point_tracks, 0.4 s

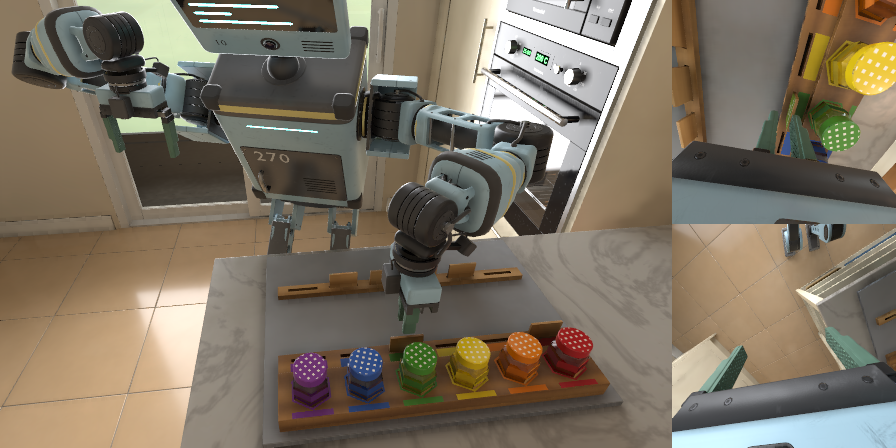R -381 -153 825, 0 82 58, 98 11 -16, 110. L 116 157 673, 0 82 57, 12 57 -82, 18. Base. Camera 608, 0 -82 -58
0: (128.0, 86.8, 0.755)
1: (116.3, 144.3, 0.835)
2: (175.0, 149.8, 0.815)
10: (414.1, 263.0, 0.604)
11: (408.9, 328.0, 0.657)
12: (402.9, 310.6, 0.688)
base: (0.000, 0.000, 0.000)

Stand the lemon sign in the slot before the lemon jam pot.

0: (128.2, 86.6, 0.756)
1: (116.4, 144.1, 0.835)
2: (175.2, 149.6, 0.815)
10: (396.1, 220.5, 0.691)
11: (392.9, 281.8, 0.743)
12: (387.6, 265.9, 0.778)
